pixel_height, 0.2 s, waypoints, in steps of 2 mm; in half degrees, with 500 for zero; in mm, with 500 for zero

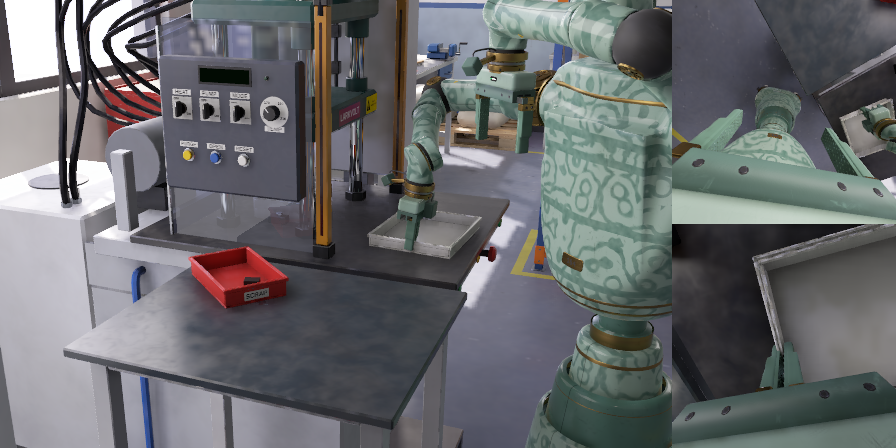R 171 600 1637, -10 99 5, 44 0 90, 4. L 290 283 1307, 0 100 0, -40 0 92, 110. Camera 1471, 0 32 95, 100 0 0

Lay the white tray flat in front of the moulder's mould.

R409243435500500500526 L500138594
